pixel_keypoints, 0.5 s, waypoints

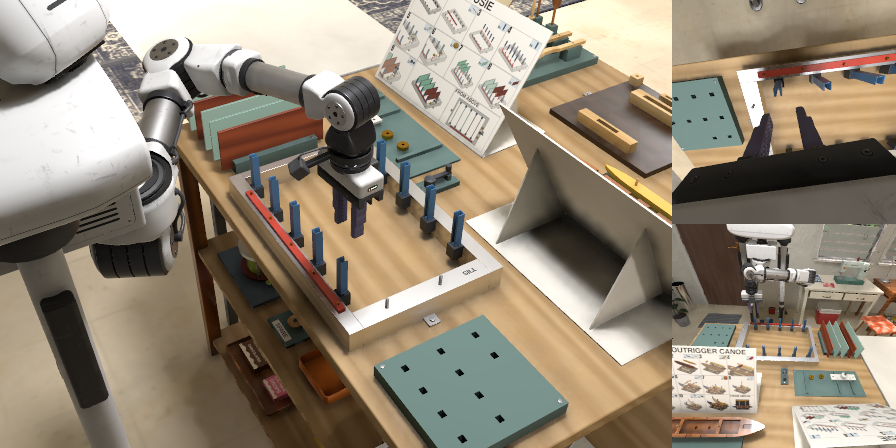R 21 -2 1236, 0 76 65, -59 -53 61, 34. Base. Camera 992, 0 -76 -65

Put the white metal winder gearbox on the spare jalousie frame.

R557340575572432578536422562 B500500500
